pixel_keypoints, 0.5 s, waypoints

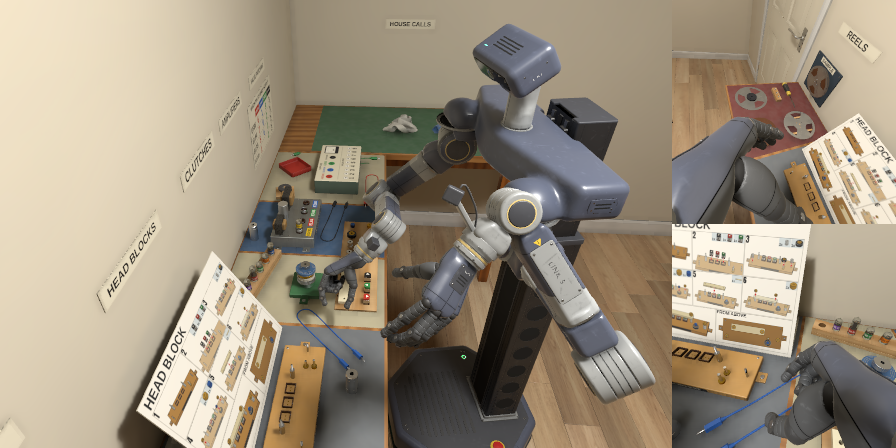R 0 201 1185, -10 99 6, -98 -10 15, 26, tips 15 18 124, 15 76 125, 6 43 74, -10 40 66, -21 40 59. L 96 128 761, -69 35 64, 20 -75 63, 96, tips 15 12 123, 21 -106 124, 4 -106 125, -13 -107 122, -28 -104 102. Base. Camera 972, -1 -81 -59

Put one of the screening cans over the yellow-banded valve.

R522610417526688405509684405t500499500i500500500m500500500r500500500l500500499 L619585500561571500552661500 B500500500
